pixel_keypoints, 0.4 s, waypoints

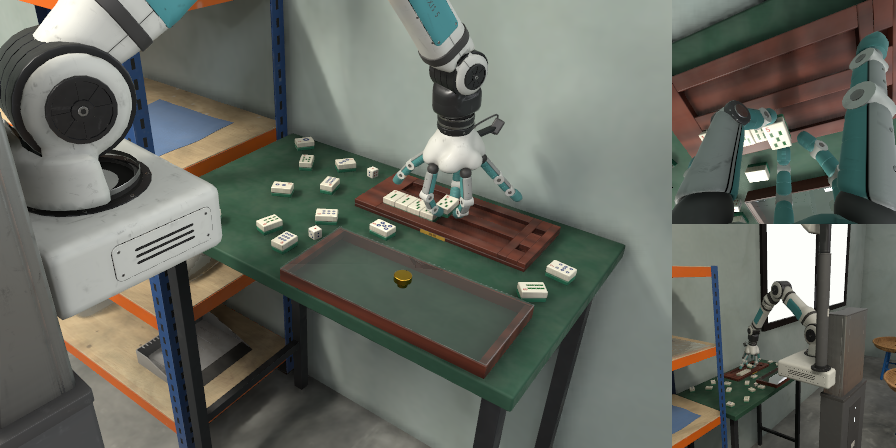R 205 -38 1134, 7 80 60, -34 59 -74, 39, tips 0 -28 146, 107 -35 134, 15 21 146, -17 23 146, -107 -35 134. Base. Camera 612, 1 -85 -52

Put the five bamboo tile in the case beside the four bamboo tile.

R616390508616465505609490509t500502499i502499498m500500500r501499499l499500500
